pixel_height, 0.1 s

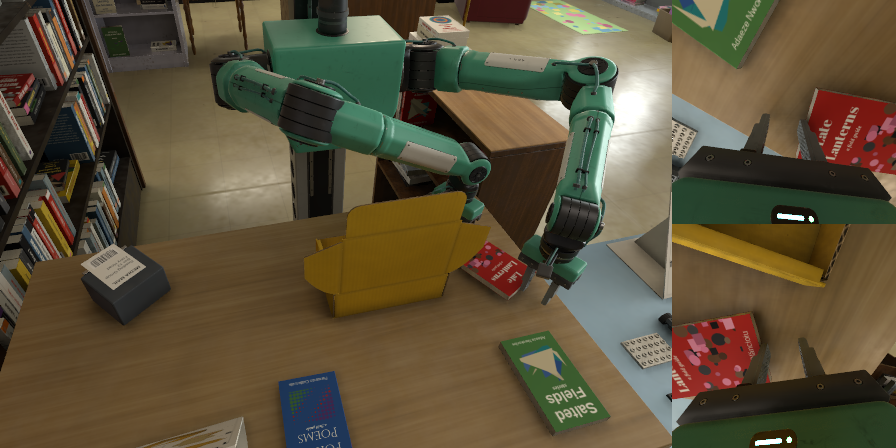R 294 722 764, -1 100 1, -66 -1 75, 40. L 449 720 585, 1 100 -1, -66 1 75, 40. Base. Camera 750, 2 67 74, 100 -3 0

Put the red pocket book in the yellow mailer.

R451220074499500498502 L539276074502500501502 B500500500
